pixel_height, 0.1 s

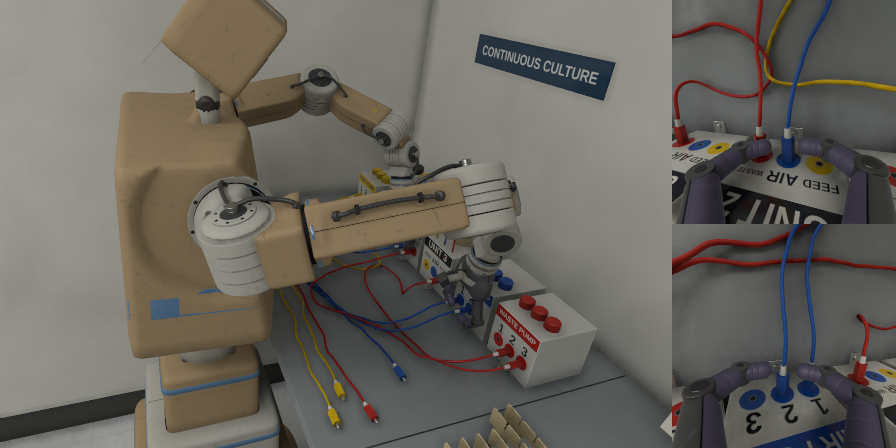R 288 598 801, -9 96 26, -33 -28 90, 25, tips 0 -21 130, 0 20 131. L 208 598 1058, 9 96 -26, -34 27 90, 26, tips 0 22 130, 0 -20 131. Base. Camera 635, 3 46 89, 100 -7 0

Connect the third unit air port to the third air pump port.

R454310042500500500501t500500500i500501500 L400245041500500500499t500500500i500499500 B500500500
